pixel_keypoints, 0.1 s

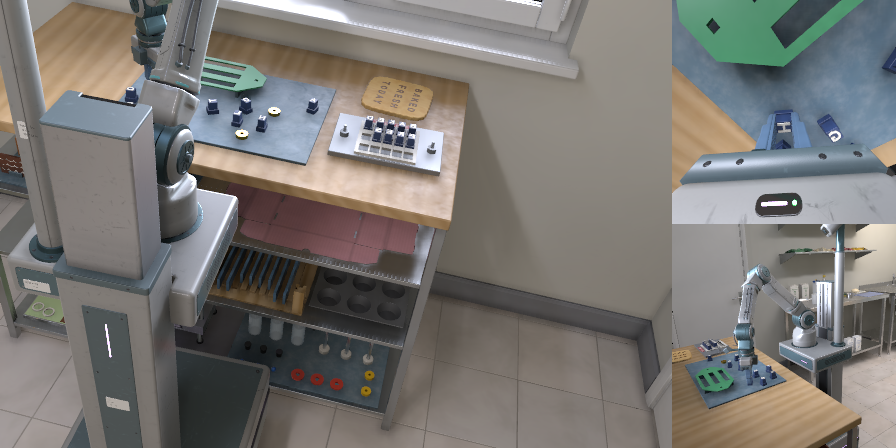R -454 -345 1764, -11 75 65, 72 52 -47, 20. Base. Camera 971, 11 -75 -65

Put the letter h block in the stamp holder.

R316222496316285493321291499
